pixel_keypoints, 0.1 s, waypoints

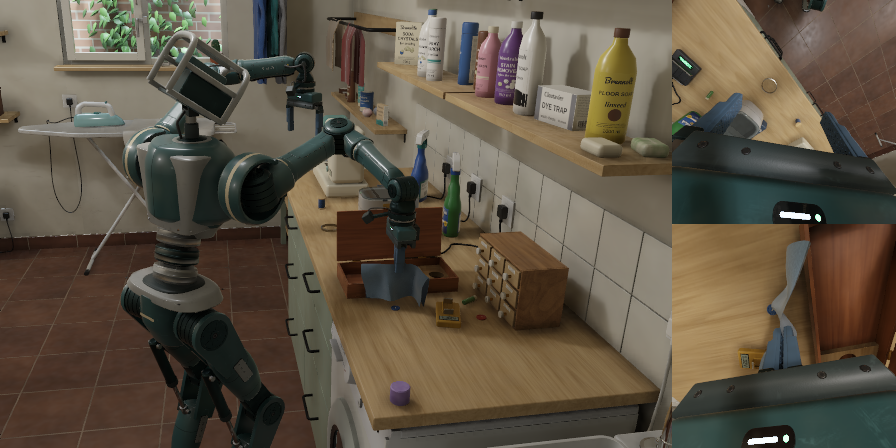R 160 111 1650, -2 94 33, -18 -33 93, 2. L -100 -300 2050, -2 94 34, -76 -24 60, 110. Base. Camera 774, 2 -94 -34

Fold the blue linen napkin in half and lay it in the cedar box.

R558506536556572537554569533 B500500500
